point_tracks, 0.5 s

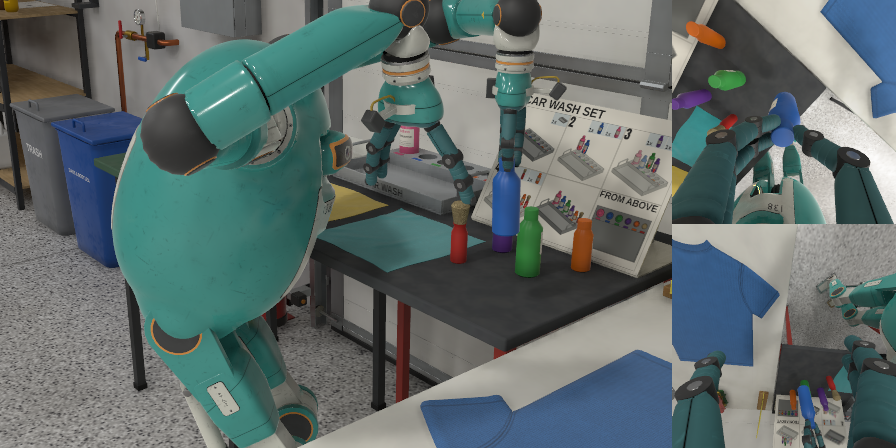R 110 -56 1188, 15 86 48, -75 -22 62, 126, tips 0 -75 146, 12 74 147, -12 74 147. L 286 -107 1485, 1 94 34, -26 33 -91, 14, tips 0 17 145, 12 -12 146, -12 -17 146. Base. Camera 1468, -1 -94 -34
0: (408.5, 96.0, 1.130)
1: (465.0, 191.6, 1.142)
2: (375.2, 170.6, 1.233)
3: (0.000, -0.075, 0.146)
4: (0.012, 0.074, 0.147)
5: (-0.012, 0.074, 0.147)
10: (512.2, 86.0, 1.445)
11: (507.1, 160.9, 1.470)
12: (508.9, 155.5, 1.501)
13: (0.000, 0.017, 0.145)
14: (0.012, -0.012, 0.146)
15: (-0.012, -0.017, 0.146)
base: (0.000, 0.000, 0.000)

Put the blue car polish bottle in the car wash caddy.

0: (408.5, 95.9, 1.130)
1: (465.0, 191.4, 1.142)
2: (375.2, 170.4, 1.233)
10: (500.4, 58.2, 1.514)
11: (497.5, 129.3, 1.545)
12: (495.6, 126.5, 1.564)
13: (0.000, -0.007, 0.133)
14: (0.012, 0.006, 0.137)
15: (-0.012, 0.004, 0.137)
